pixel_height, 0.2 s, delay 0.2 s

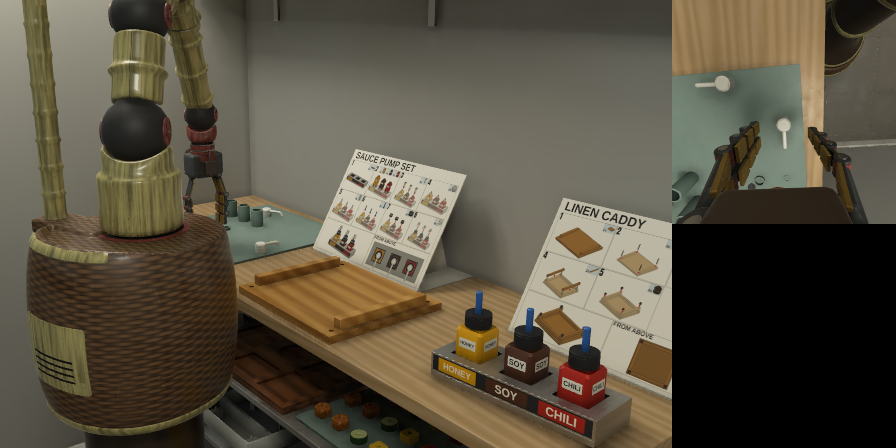R -347 563 2004, 0 100 -1, -80 -1 -59, 77. Base. Camera 664, 0 28 96, 100 0 0

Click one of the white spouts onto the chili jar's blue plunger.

R205226078501500501500 B500500500
